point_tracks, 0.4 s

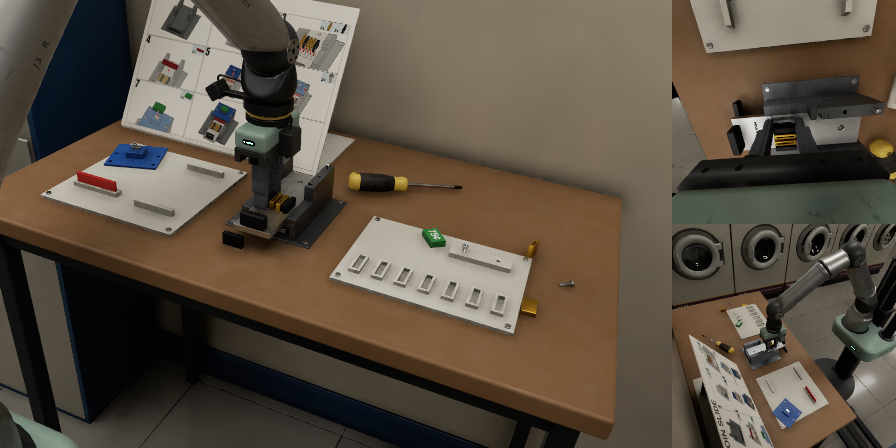R -103 -44 940, -7 85 52, 38 -46 80, 31. Camera 513, 7 -85 -52
0: (267.6, 118.6, 0.878)
1: (258.2, 201.0, 0.920)
2: (274.1, 186.7, 0.961)

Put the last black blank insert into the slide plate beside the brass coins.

0: (267.6, 119.2, 0.878)
1: (256.6, 203.1, 0.916)
2: (275.6, 186.0, 0.965)
